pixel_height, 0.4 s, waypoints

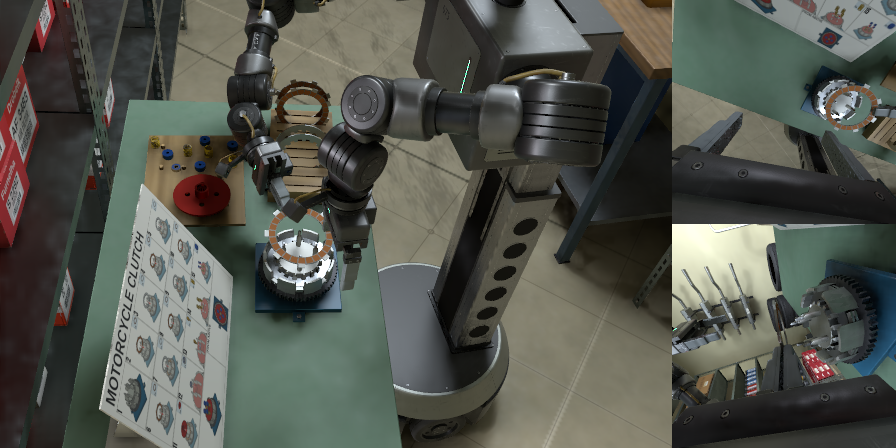R 1 1002 933, 44 22 -87, -9 98 20, 2. L 84 859 710, 0 100 0, -23 0 97, 110. Camera 1151, 7 74 67, 100 -9 0

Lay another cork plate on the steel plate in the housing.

R287210140500500500498 L337251293
